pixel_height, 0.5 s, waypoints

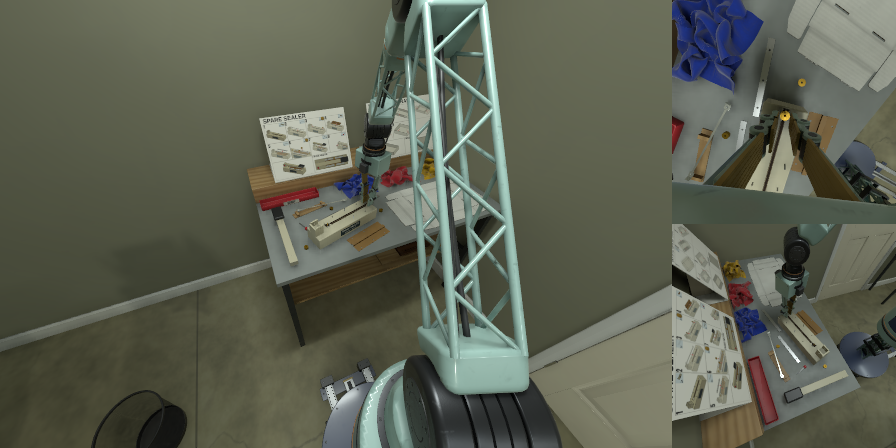R 144 692 843, 0 100 0, 70 0 -72, 22. Camera 792, 0 71 70, 100 0 0

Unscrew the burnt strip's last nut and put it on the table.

R371196100500503500500
